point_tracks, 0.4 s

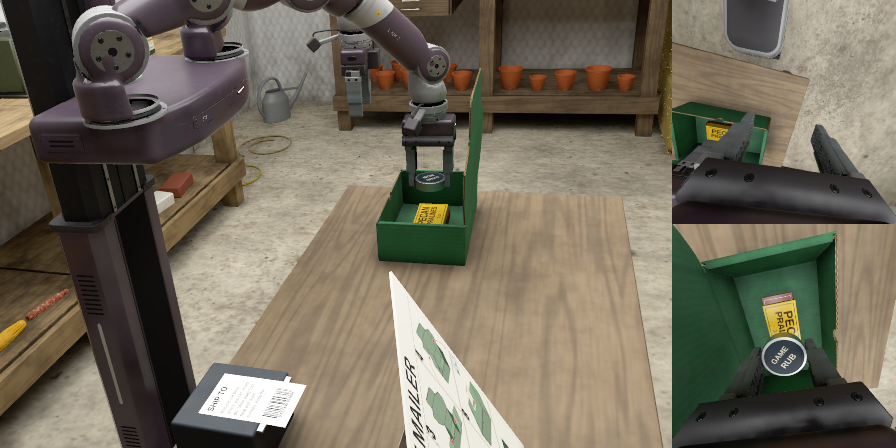R 181 -87 1309, 8 90 44, -96 -4 27, 57. L 51 -253 1440, 8 89 44, 23 -45 86, 80. Base. Camera 640, -8 -89 -45
0: (427.7, 117.4, 1.257)
1: (449.4, 178.0, 1.299)
2: (409.5, 177.1, 1.319)
10: (355.4, 46.0, 1.387)
11: (363.7, 96.3, 1.483)
12: (354.4, 110.5, 1.397)
base: (0.000, 0.000, 0.000)

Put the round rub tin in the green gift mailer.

0: (428.7, 146.8, 1.282)
1: (449.8, 205.1, 1.324)
2: (411.5, 204.0, 1.345)
10: (355.6, 46.1, 1.387)
11: (363.9, 96.4, 1.483)
12: (354.5, 110.5, 1.397)
